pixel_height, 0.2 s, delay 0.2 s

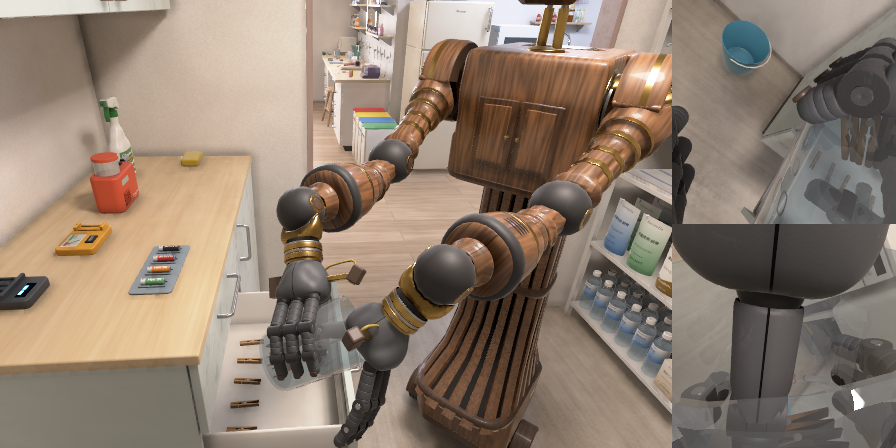R -27 454 446, 10 69 -72, -35 -65 -67, 69, tips 0 -46 144, 23 41 145, 0 42 146, -23 43 147. L -7 479 432, -65 75 -9, -54 -38 75, 126, tips 0 77 144, 23 -74 147, 0 -74 147, -23 -74 147. Camera 922, 1 46 89, 100 -2 0

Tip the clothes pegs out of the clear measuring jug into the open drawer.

R313363472501502500484t500529495i500485499m500485498r500484498 L315388435499496498493t500495502
